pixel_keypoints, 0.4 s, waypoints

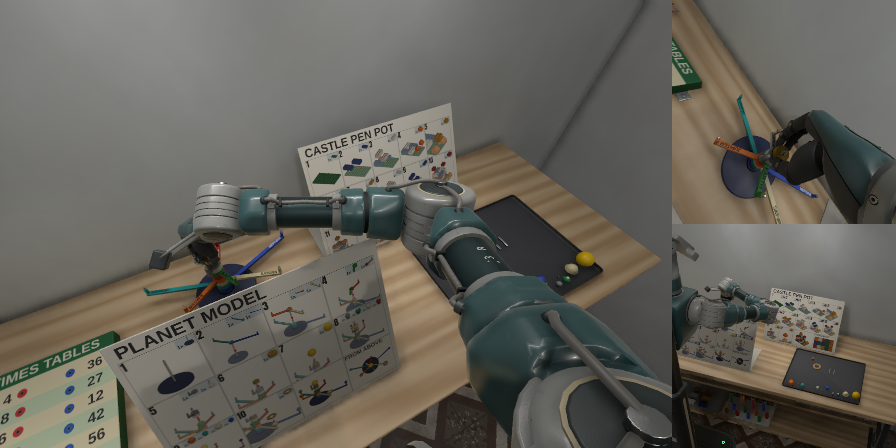R -263 69 667, 1 65 76, -79 -47 41, 16, tips 16 32 123, 23 62 124, 6 64 125, -10 43 56, -22 42 51. Base. Head -24 50. Camera 702, 0 -64 -77

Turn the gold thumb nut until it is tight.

R353492501375553504372543500t500526490i498490497m500485494r500500500l501500500 B500500500
